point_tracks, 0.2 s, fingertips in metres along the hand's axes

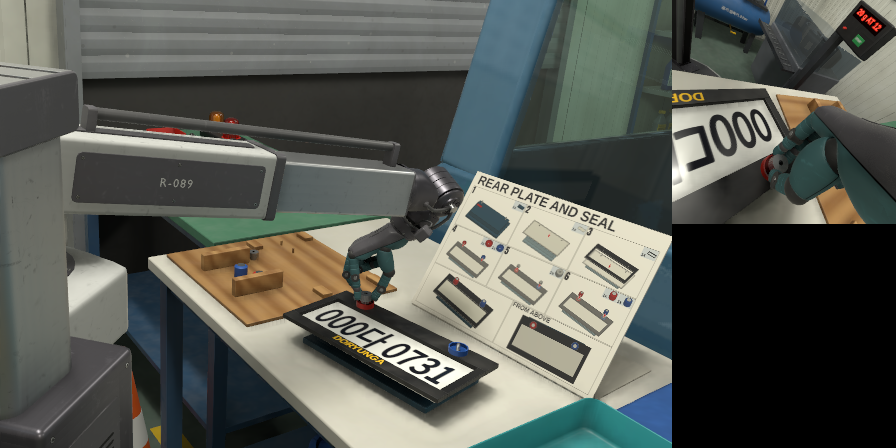R 54 125 1339, -6 95 30, -98 -12 16, 15, tips 15 32 122, 23 61 123, 6 61 122, -8 28 64, -17 30 57. Base. Camera 1444, 8 -94 -34
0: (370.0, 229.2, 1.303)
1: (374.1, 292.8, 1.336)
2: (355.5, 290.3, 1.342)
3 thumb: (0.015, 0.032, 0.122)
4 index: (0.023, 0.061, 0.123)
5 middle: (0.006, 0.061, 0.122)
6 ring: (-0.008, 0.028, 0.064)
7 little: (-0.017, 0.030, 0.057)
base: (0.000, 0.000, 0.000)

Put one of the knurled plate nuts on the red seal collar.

0: (372.0, 229.6, 1.302)
1: (370.0, 293.5, 1.332)
2: (361.1, 290.2, 1.344)
3 thumb: (0.016, 0.043, 0.118)
4 index: (0.022, 0.056, 0.122)
5 middle: (0.005, 0.055, 0.120)
7 little: (-0.016, 0.030, 0.057)
